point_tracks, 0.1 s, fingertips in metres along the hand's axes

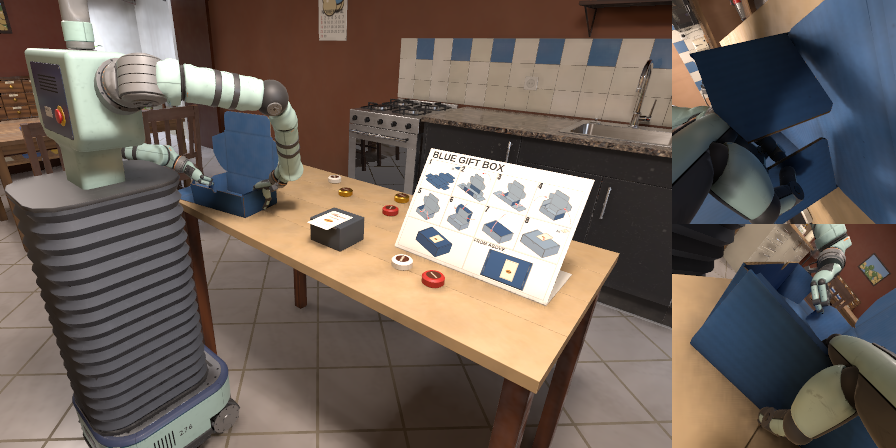R -263 -66 1433, -17 86 49, -83 -39 40, 17, tips 13 24 103, 17 54 105, 4 54 104. L -470 -159 1568, 65 25 72, -61 -39 69, 0, tips 16 -35 89, 16 -46 91, 5 -38 53. Base. Camera 545, 1 -91 -41
0: (262.6, 172.8, 1.374)
1: (264.0, 206.2, 1.426)
2: (255.9, 202.3, 1.441)
3 thumb: (0.013, 0.024, 0.103)
4 index: (0.017, 0.054, 0.105)
5 middle: (0.004, 0.054, 0.104)
10: (183.5, 170.8, 1.482)
11: (211.1, 180.7, 1.575)
12: (213.3, 182.4, 1.561)
13 thumb: (0.016, -0.035, 0.089)
14 index: (0.016, -0.046, 0.091)
15 middle: (0.005, -0.038, 0.053)
base: (0.000, 0.000, 0.000)

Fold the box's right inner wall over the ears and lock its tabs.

0: (262.6, 176.1, 1.378)
1: (264.9, 209.8, 1.428)
2: (254.9, 204.8, 1.446)
3 thumb: (0.013, 0.020, 0.104)
4 index: (0.017, 0.059, 0.105)
5 middle: (0.003, 0.058, 0.105)
10: (183.4, 170.9, 1.481)
11: (211.0, 180.7, 1.574)
12: (213.2, 182.4, 1.561)
13 thumb: (0.015, -0.049, 0.077)
14 index: (0.018, -0.036, 0.085)
15 middle: (0.005, -0.037, 0.053)
